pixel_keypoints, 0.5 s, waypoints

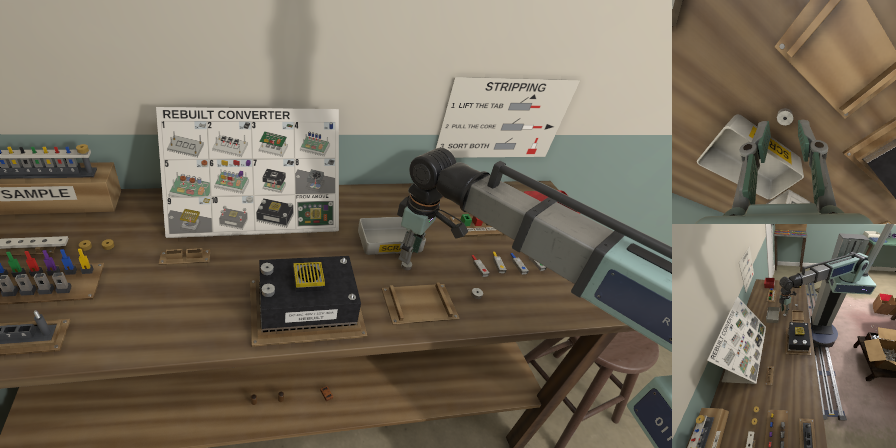R 172 63 1037, -9 76 65, -58 48 -65, 36. Base. Camera 753, 9 -76 -64

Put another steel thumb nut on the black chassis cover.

R581497521575545519564564519 B500500500
